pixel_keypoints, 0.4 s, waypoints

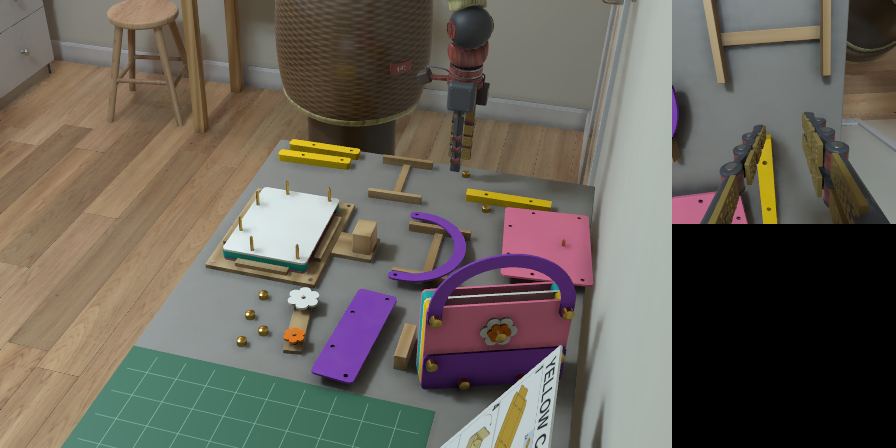R 249 -140 1767, 0 81 58, 28 -56 78, 42. Base. Camera 973, 0 -82 -57

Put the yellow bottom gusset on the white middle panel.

R624316500616406500622383500 B560531500
